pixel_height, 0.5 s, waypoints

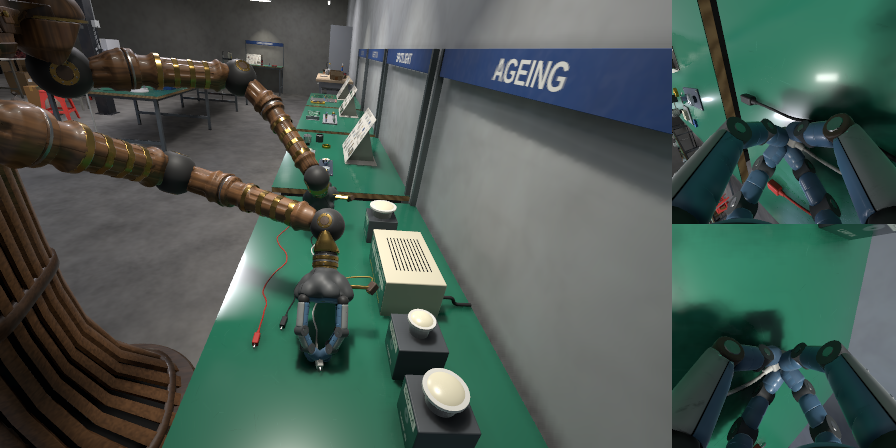R 11 561 456, 1 70 -71, -71 -50 -50, 7, tips 0 -17 176, 7 -3 170, -2 9 171, -17 6 175. L -6 561 1154, 9 71 70, 64 50 -59, 7, tips 0 17 176, 8 2 171, -1 -10 171, -16 -6 175. Camera 586, 4 48 88, 100 -8 0

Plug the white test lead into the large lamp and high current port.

R322333068500490500493t500511493i492503495m502489493r518490489 L324200066501508500493t500485491i488497492m501513491r520510488
